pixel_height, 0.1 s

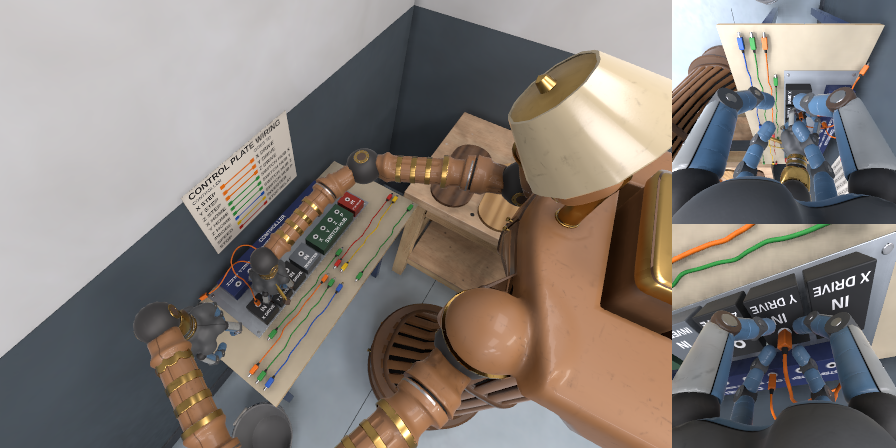R -248 1149 469, -10 98 14, -98 -12 13, 41, tips 0 -30 178, 30 0 178, 0 31 178, -30 0 178. L -328 932 237, 12 98 17, -98 15 -16, 43, tips 0 31 179, 31 0 179, 0 -32 179, -32 0 179. Base. Camera 1221, -1 84 54, 100 1 0

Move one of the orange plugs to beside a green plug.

R271284073500500500502t500498501i501500501m500501501r499500500 L220333288500500500499i500500500m500500500r499500500 B500500500
